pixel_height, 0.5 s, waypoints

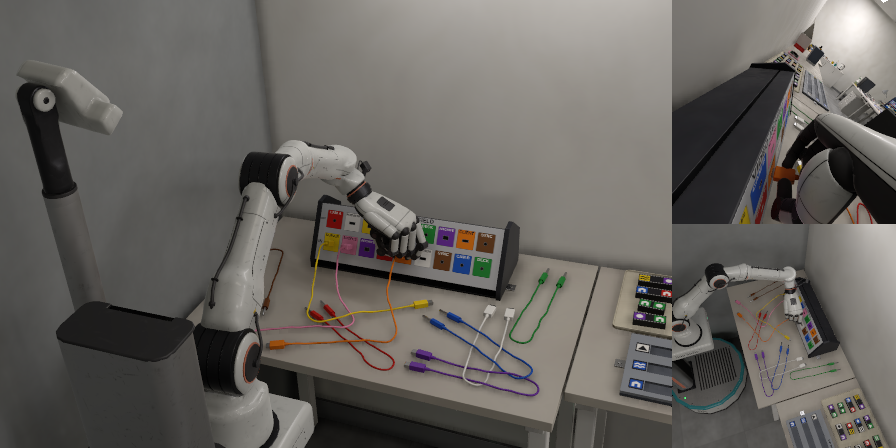R 86 1110 1746, 7 100 -3, 88 -7 -47, 4, tips 22 49 153, 25 85 156, 9 64 89, -14 61 79, -32 60 72. Base. Camera 1178, -3 50 87, 100 7 0

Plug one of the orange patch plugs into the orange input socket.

R400259063499498499496t508526487i506471482m500500500r500500500l501500500 B500500500
